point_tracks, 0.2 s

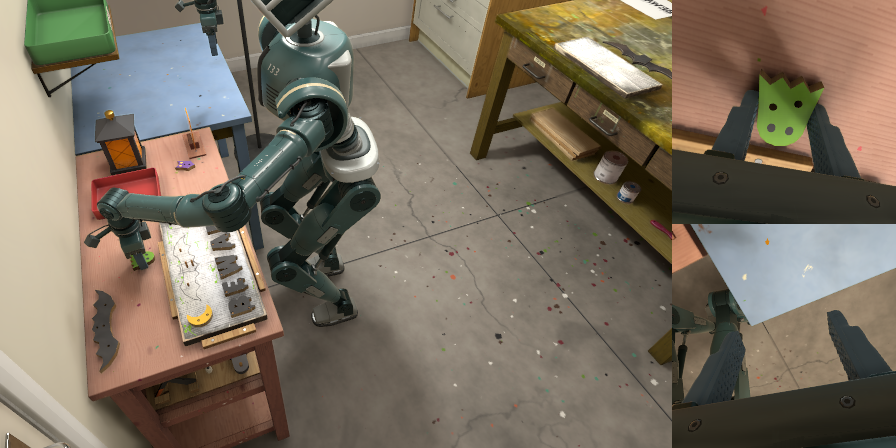R -411 -600 1605, -1 67 74, -19 -73 65, 70. L -519 91 1271, -1 66 75, -42 -69 60, 42. Base. Camera 1027, 1 -67 -74
0: (206.1, 9.3, 1.516)
1: (213.4, 51.7, 1.575)
2: (212.8, 38.6, 1.634)
10: (126.2, 227.7, 1.181)
11: (138.5, 248.7, 1.289)
12: (142.5, 265.6, 1.253)
base: (0.000, 0.000, 0.000)

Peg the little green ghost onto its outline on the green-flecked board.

10: (126.2, 227.7, 1.181)
11: (138.8, 250.3, 1.286)
12: (142.1, 264.0, 1.256)
